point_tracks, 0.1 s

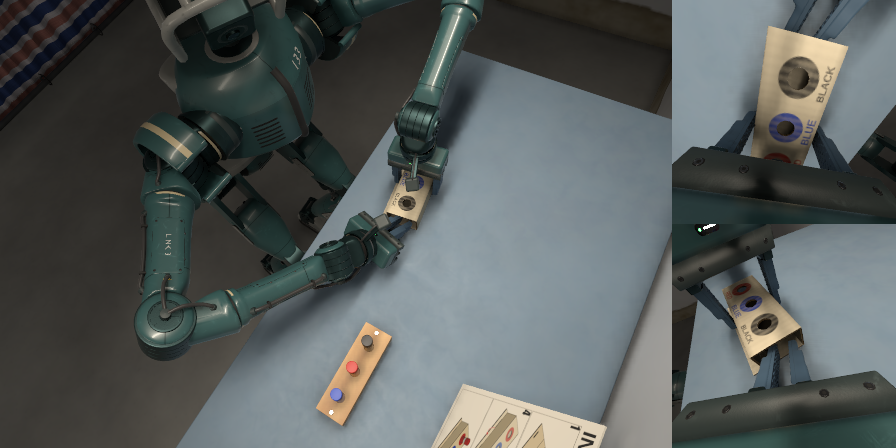R 138 -1 975, 68 -33 65, 68 62 -40, 14. L 175 -90 1005, 14 43 89, -90 -32 30, 76. Base. Camera 907, -12 -43 -89
0: (364.3, 243.0, 0.897)
1: (394.8, 217.5, 0.982)
2: (406.9, 227.6, 0.969)
10: (416.9, 149.7, 0.898)
11: (395.1, 175.2, 1.019)
12: (437.2, 188.1, 0.991)
base: (0.000, 0.000, 0.000)

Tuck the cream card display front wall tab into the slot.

0: (353.7, 250.1, 0.878)
1: (385.0, 224.5, 0.966)
2: (397.2, 234.7, 0.952)
10: (417.4, 149.1, 0.894)
11: (394.4, 174.2, 1.015)
12: (437.6, 187.9, 0.987)
